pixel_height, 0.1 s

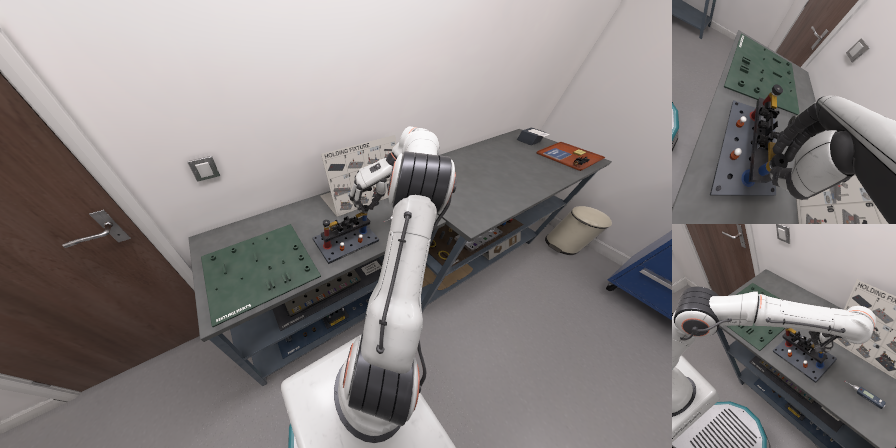R 124 583 693, -2 100 3, -99 -2 -11, 19, tips 21 47 176, 33 87 177, 8 87 177, -15 61 80, -32 60 72. Base. Head -28 45. Camera 745, 0 70 71, 100 0 0

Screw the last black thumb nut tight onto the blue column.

R365205161500529500485t501515496i499493499m500493497r500500500l501500500 B500500500 E500500
